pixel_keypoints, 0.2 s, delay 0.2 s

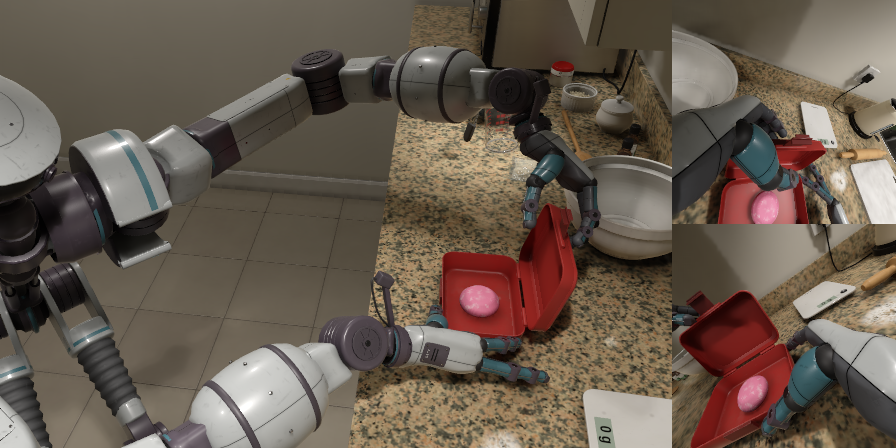R 233 179 1132, 48 -9 87, 83 37 -42, 119, tips 21 -15 151, 30 128 153, 7 189 126. L 362 6 1110, -32 91 -27, -92 -36 -12, 65, tips 21 -16 153, 30 -100 155, 6 -101 154. Camera 857, 0 -80 -61

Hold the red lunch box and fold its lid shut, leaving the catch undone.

R612682500598629500673682500t500502501i500497501 L696393499657477502707502497t500500500i500500499m500500500
